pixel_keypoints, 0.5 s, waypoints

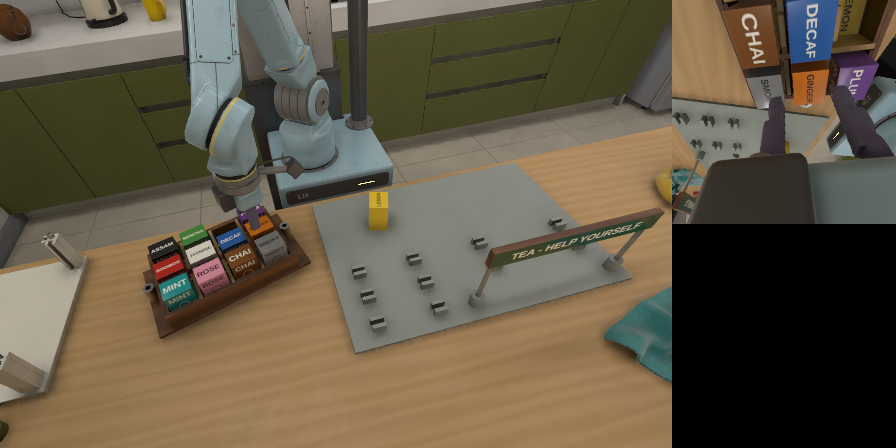R -147 -5 614, 5 68 73, -60 -56 57, 43. Base. Camera 555, -6 -69 -72

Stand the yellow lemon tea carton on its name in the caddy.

R501369550521459557488447529 B500500500
